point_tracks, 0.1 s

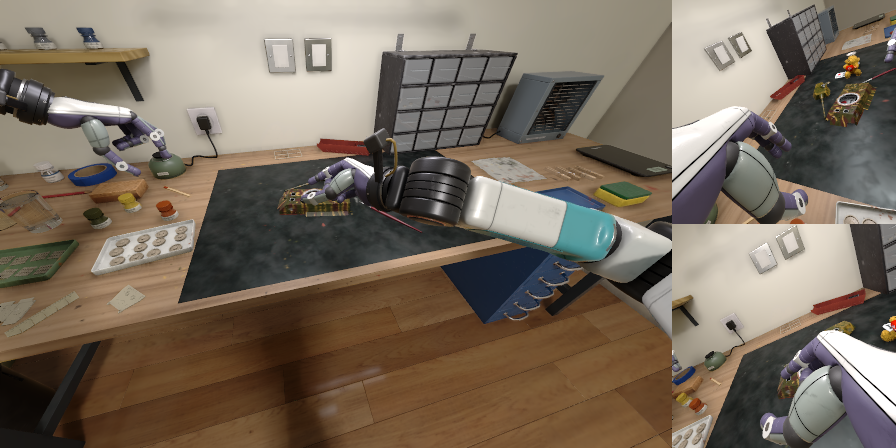R -46 -66 419, -90 26 35, 11 -64 76, 26, tips 15 16 122, 15 78 123, 6 36 87, -9 32 78, -18 32 70. L -375 -127 449, 31 71 63, -54 68 -50, 48, tips 15 -16 122, 23 -79 123, 7 -79 123, -9 -32 78, -19 -32 71. Camera 356, 0 -75 -66
0: (371.9, 165.1, 0.378)
1: (308.0, 194.1, 0.402)
2: (312.9, 181.4, 0.437)
3: (0.015, 0.016, 0.122)
4: (0.015, 0.078, 0.123)
5: (0.006, 0.036, 0.087)
6: (-0.009, 0.032, 0.078)
7: (-0.018, 0.032, 0.070)
10: (88.1, 95.3, 0.374)
11: (131.1, 168.8, 0.432)
12: (163.7, 150.7, 0.466)
13: (0.015, -0.016, 0.122)
14: (0.023, -0.079, 0.123)
15: (0.007, -0.079, 0.123)
16: (-0.009, -0.032, 0.078)
17: (-0.019, -0.032, 0.071)

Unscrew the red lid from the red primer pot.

0: (353.2, 176.2, 0.397)
1: (295.3, 209.4, 0.416)
2: (298.6, 195.4, 0.452)
3: (0.015, 0.015, 0.122)
4: (0.016, 0.079, 0.123)
7: (-0.017, 0.032, 0.070)
10: (100.1, 105.0, 0.392)
11: (129.7, 174.8, 0.452)
12: (164.9, 160.6, 0.485)
15: (0.007, -0.080, 0.123)
17: (-0.018, -0.032, 0.071)
